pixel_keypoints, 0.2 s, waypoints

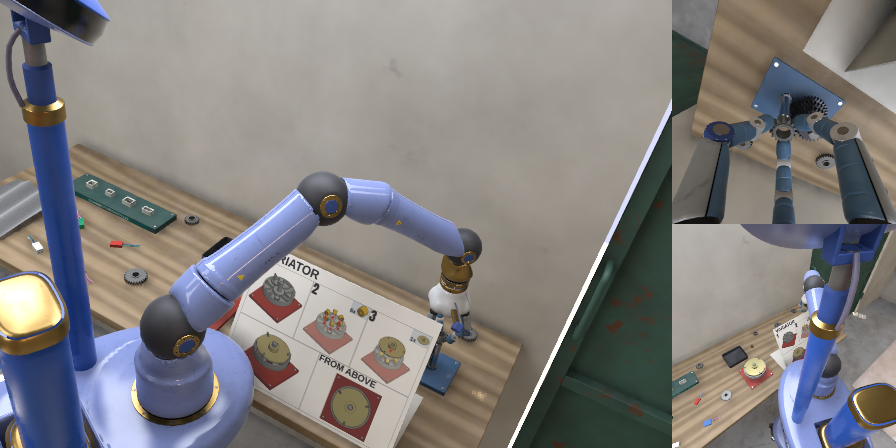R 233 244 1436, -8 79 61, -87 -35 35, 27, tips 0 -22 146, 18 10 146, -18 10 146. Base. Camera 1130, 12 -80 -59

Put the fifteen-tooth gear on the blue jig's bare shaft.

R613609504610670505597662502t500512495i484492493m516491491 B500500500
